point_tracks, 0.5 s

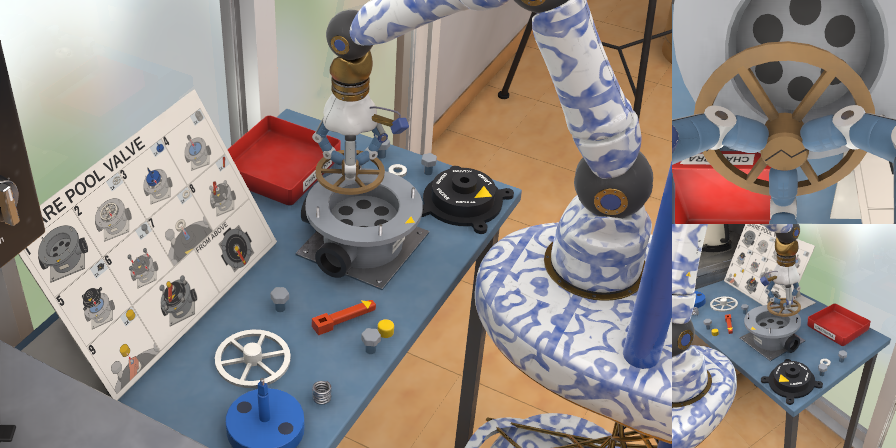R 24 -94 1746, 1 76 65, -87 32 -37, 23, tips 0 -19 132, 17 10 132, -17 9 132. Base. Camera 1195, 0 -76 -64
0: (349.4, 106.1, 1.668)
1: (360.2, 162.5, 1.754)
2: (338.0, 170.2, 1.738)
3: (0.000, -0.019, 0.132)
4: (0.017, 0.010, 0.132)
5: (-0.017, 0.009, 0.132)
base: (0.000, 0.000, 0.000)

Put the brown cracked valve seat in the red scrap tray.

0: (307.1, 85.8, 1.757)
1: (315.5, 141.5, 1.840)
2: (301.6, 146.2, 1.829)
3: (0.000, -0.013, 0.128)
4: (0.007, 0.004, 0.126)
5: (-0.007, 0.005, 0.126)
